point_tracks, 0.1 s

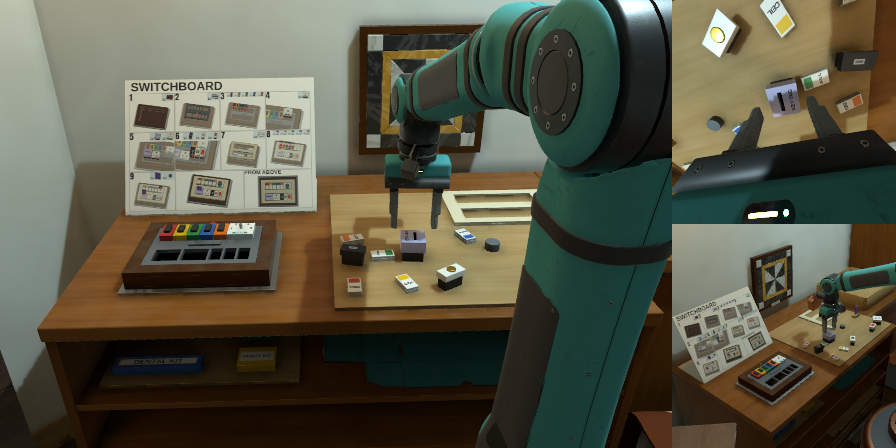R 142 -6 1010, 1 89 46, -100 -2 6, 61. Camera 1318, -1 -89 -46
0: (416.7, 157.7, 0.955)
1: (435.6, 220.2, 1.008)
2: (390.6, 219.5, 1.013)

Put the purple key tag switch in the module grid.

0: (416.7, 160.5, 0.958)
1: (435.5, 222.8, 1.010)
2: (390.6, 222.1, 1.015)
